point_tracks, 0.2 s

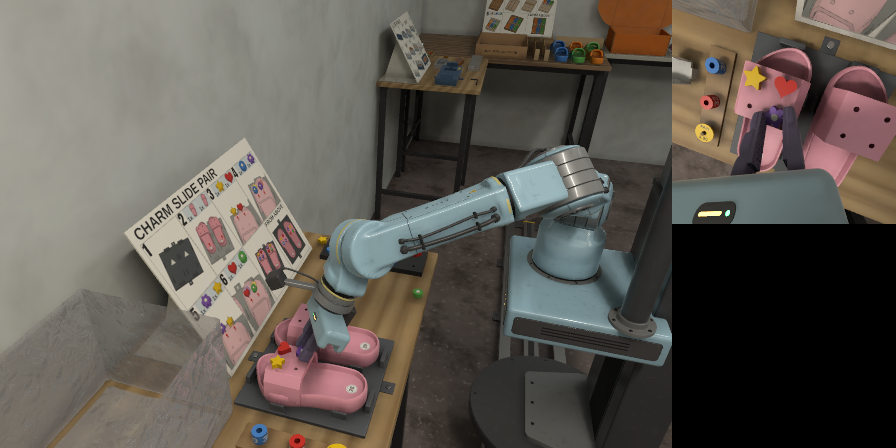R -52 192 839, -48 81 34, -21 -48 85, 20. Base. Camera 673, 0 -86 -50
0: (338.9, 284.9, 0.798)
1: (305.0, 350.7, 0.822)
2: (301.1, 334.1, 0.856)
base: (0.000, 0.000, 0.000)

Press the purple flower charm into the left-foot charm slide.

0: (338.6, 284.5, 0.798)
1: (303.9, 346.1, 0.830)
2: (302.0, 337.8, 0.847)
